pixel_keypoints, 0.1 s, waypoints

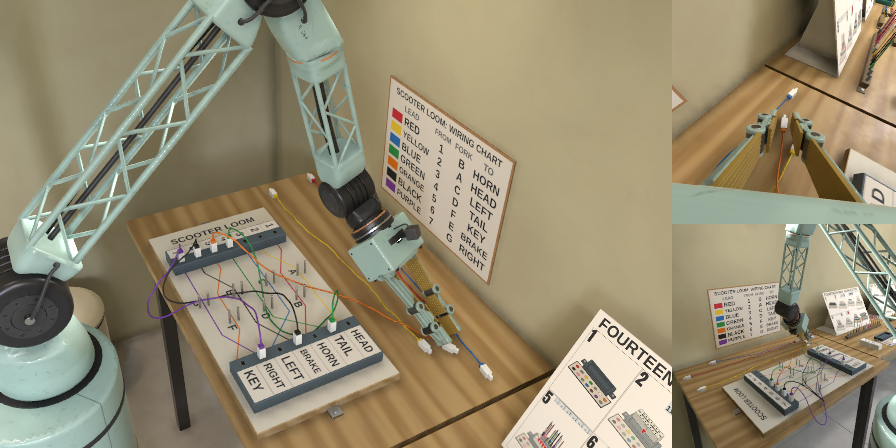R 216 209 1388, 58 81 7, -58 47 -67, 27. Camera 1029, 4 -80 -59

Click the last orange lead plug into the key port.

R571588505610649504599669504
